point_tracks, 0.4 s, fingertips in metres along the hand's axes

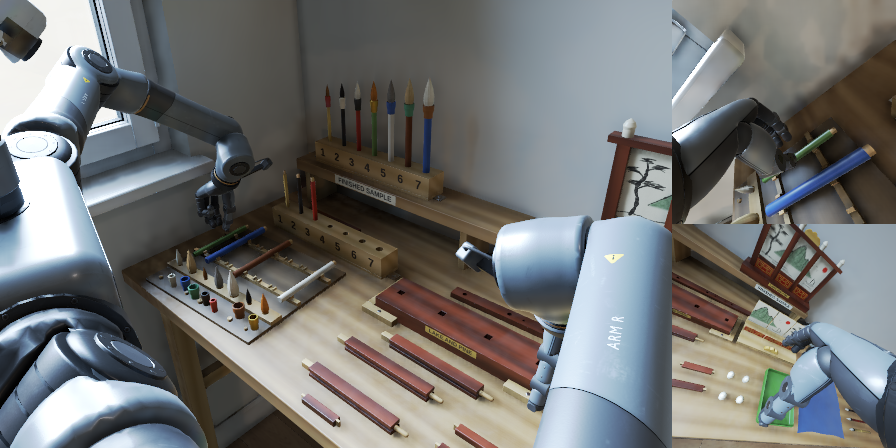R 260 164 597, 5 87 49, 87 -28 41, 96, tips 17 -13 122, 29 106 123, 6 107 125, -18 107 121. L -278 -3 1342, 2 91 42, 75 27 -60, 19, tips 17 -29 123, 25 -65 124, 6 -64 124, -13 -40 66. Base. Camera 711, -5 -87 -49
0: (597.3, 284.9, 0.538)
1: (537.9, 397.7, 0.573)
2: (612.2, 355.4, 0.621)
3 thumb: (0.017, -0.013, 0.122)
4 index: (0.029, 0.106, 0.123)
5 middle: (0.006, 0.107, 0.125)
6 ring: (-0.018, 0.107, 0.121)
10: (214.6, 175.2, 1.291)
11: (225.2, 224.0, 1.330)
12: (215.1, 219.7, 1.353)
13 thumb: (0.017, -0.029, 0.123)
14 index: (0.025, -0.065, 0.124)
15 middle: (0.006, -0.064, 0.124)
16 ring: (-0.013, -0.040, 0.066)
base: (0.000, 0.000, 0.000)

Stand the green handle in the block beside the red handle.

0: (597.3, 285.0, 0.538)
1: (537.9, 397.8, 0.573)
2: (612.3, 355.4, 0.621)
10: (215.9, 189.1, 1.305)
11: (225.7, 236.8, 1.345)
12: (216.9, 232.9, 1.366)
13 thumb: (0.017, -0.032, 0.123)
14 index: (0.025, -0.062, 0.124)
15 middle: (0.006, -0.061, 0.124)
